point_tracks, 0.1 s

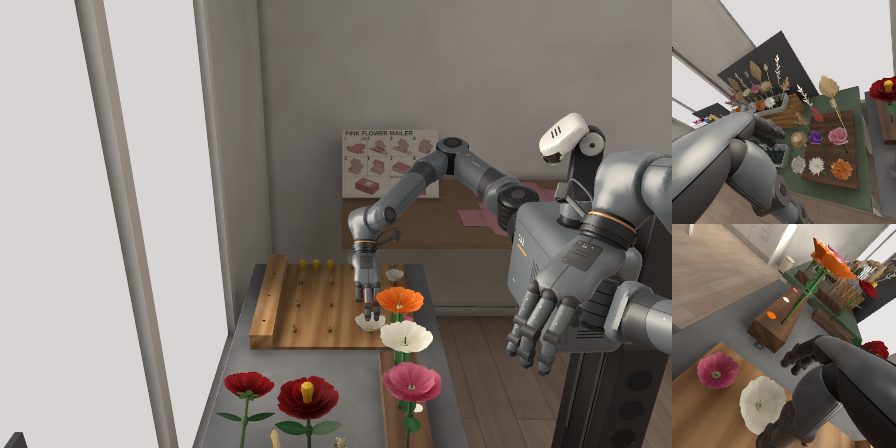R 92 212 1472, 0 91 42, -1 42 -91, 86, tips 16 -5 124, 28 98 125, 6 98 125, -13 40 66. L 276 144 727, 0 91 42, 80 -25 55, 96, tips 17 13 122, 29 -106 123, 6 -107 125, -18 -107 121. Base. Camera 910, -1 -91 -42
0: (371.4, 263.5, 1.422)
1: (369.1, 292.6, 1.520)
2: (371.1, 314.9, 1.424)
3: (0.016, -0.005, 0.124)
4: (0.028, 0.098, 0.125)
5: (0.006, 0.098, 0.125)
6: (-0.013, 0.040, 0.066)
10: (563.3, 251.6, 0.677)
11: (572.8, 318.0, 0.759)
12: (520.2, 350.4, 0.695)
13: (0.017, 0.013, 0.122)
14: (0.029, -0.106, 0.123)
15: (0.006, -0.107, 0.125)
16: (-0.018, -0.107, 0.121)
base: (0.000, 0.000, 0.000)

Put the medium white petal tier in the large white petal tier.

0: (371.2, 268.3, 1.427)
1: (369.0, 297.0, 1.526)
2: (371.0, 319.5, 1.430)
4: (0.028, 0.097, 0.125)
6: (-0.013, 0.040, 0.067)
10: (563.1, 251.6, 0.677)
11: (572.6, 318.0, 0.759)
12: (520.0, 350.4, 0.695)
